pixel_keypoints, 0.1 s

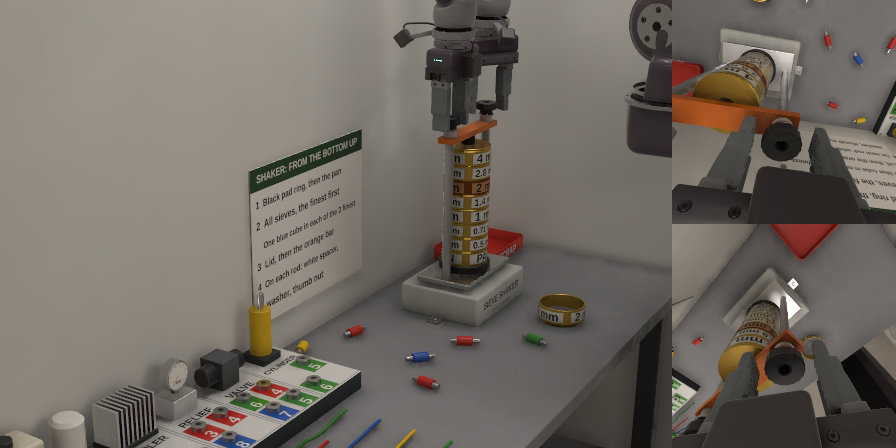R 264 -211 1973, 0 95 32, 92 -13 37, 54. L 191 -173 1862, 0 95 32, -57 27 -78, 54. Base. Camera 776, -1 -95 -32

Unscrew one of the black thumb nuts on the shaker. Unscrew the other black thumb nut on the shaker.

R651219500637322502660318497 L615237500606348506619340495 B500500500
